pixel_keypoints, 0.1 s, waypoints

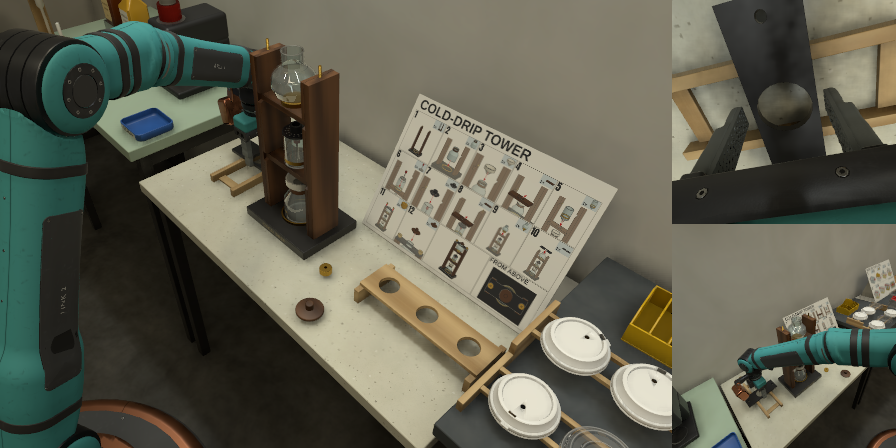R -181 -171 1338, 0 75 66, -71 47 -52, 70. Base. Camera 804, 0 -75 -67

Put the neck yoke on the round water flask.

R421332502 B500501500
